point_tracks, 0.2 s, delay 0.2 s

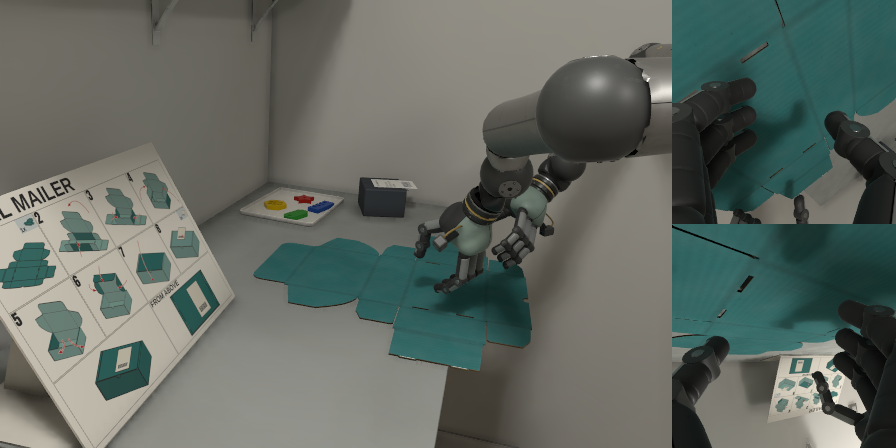R 309 44 1170, -69 72 -5, 39 31 -87, 84, tips 0 -53 145, 23 48 146, 0 48 146, -23 48 146. L 179 78 1023, -33 66 68, -60 -70 39, 54, tips 0 42 145, 23 -29 147, 0 -29 147, -23 -29 147. Base. Camera 1325, 7 -94 -33
0: (527.7, 202.2, 1.176)
1: (472.5, 236.3, 1.215)
2: (504.2, 254.1, 1.125)
3: (0.000, -0.053, 0.145)
4: (0.023, 0.048, 0.146)
5: (0.000, 0.048, 0.146)
6: (-0.023, 0.048, 0.146)
10: (468.9, 222.3, 0.942)
11: (422.3, 252.0, 1.037)
12: (450.3, 282.3, 1.009)
13: (0.000, 0.042, 0.145)
14: (0.023, -0.029, 0.147)
15: (0.000, -0.029, 0.147)
16: (-0.023, -0.029, 0.147)
base: (0.000, 0.000, 0.000)

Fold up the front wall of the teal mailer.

0: (564.1, 213.7, 1.156)
1: (504.4, 242.5, 1.170)
2: (544.4, 269.1, 1.109)
3: (0.000, -0.049, 0.144)
4: (0.023, 0.046, 0.146)
5: (0.000, 0.046, 0.146)
6: (-0.023, 0.046, 0.146)
10: (470.3, 209.5, 0.971)
11: (430.1, 251.5, 1.051)
12: (455.4, 261.5, 1.050)
13: (0.000, 0.025, 0.145)
14: (0.023, -0.021, 0.147)
15: (0.000, -0.021, 0.147)
16: (-0.023, -0.021, 0.147)
